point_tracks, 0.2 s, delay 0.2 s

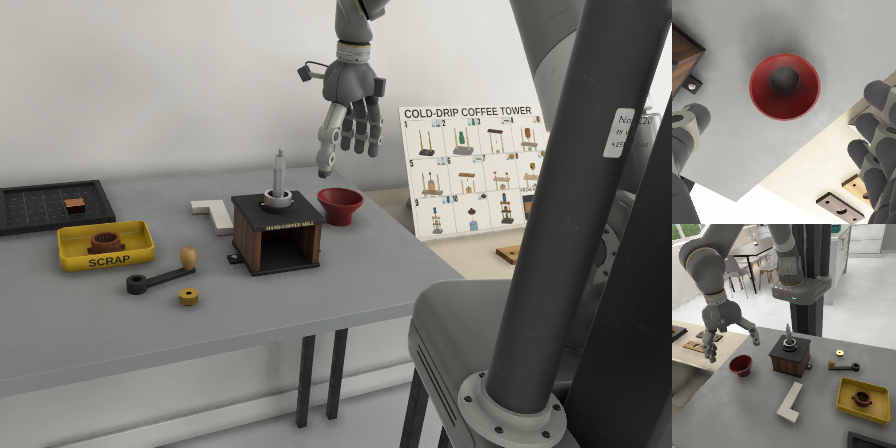R 15 -133 1102, -8 89 44, 43 -37 82, 130, tips 0 -78 176, 30 75 178, 0 76 178, -30 75 178. Camera 491, 9 -90 -43
0: (348.6, 89.7, 1.049)
1: (325.0, 164.0, 1.040)
2: (358.5, 142.8, 1.164)
3: (0.000, -0.078, 0.176)
4: (0.030, 0.075, 0.178)
5: (0.000, 0.076, 0.178)
6: (-0.030, 0.075, 0.178)

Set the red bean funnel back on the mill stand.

0: (348.3, 112.0, 1.071)
1: (324.6, 184.8, 1.062)
2: (357.5, 162.0, 1.186)
3: (0.000, -0.077, 0.176)
4: (0.030, 0.076, 0.178)
6: (-0.030, 0.076, 0.177)
